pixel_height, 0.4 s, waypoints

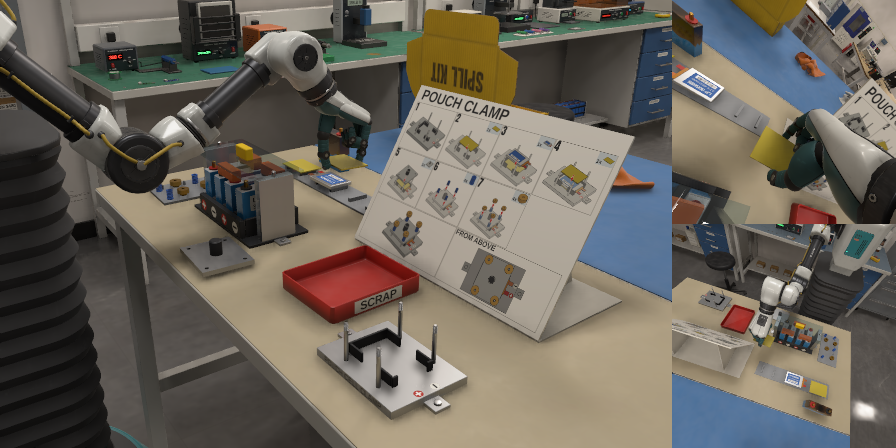R 11 379 1178, -2 100 -2, 87 3 50, 35, tips 15 11 125, 15 79 125, 6 44 69, -10 41 61, -21 40 55. Base. Camera 514, 0 40 92, 100 1 0

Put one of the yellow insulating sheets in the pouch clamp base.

R371206104502497498486t500504500i500496500m500500500r500500500l500500500 B500500500
